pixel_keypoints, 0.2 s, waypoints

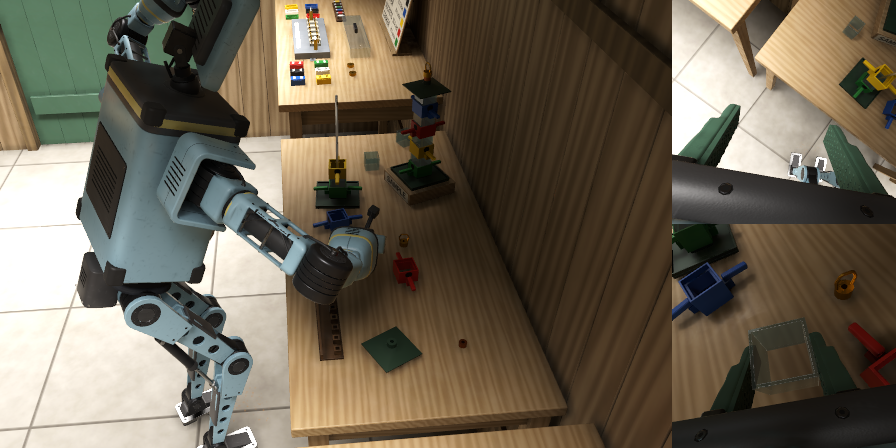R 88 53 1779, 16 5 99, 98 12 -16, 47. L -335 -563 1950, 40 57 72, 50 52 -69, 80. Base. Camera 1968, -1 -79 -61

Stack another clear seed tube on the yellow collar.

R524498495518498495539502496 L368174500 B500500500
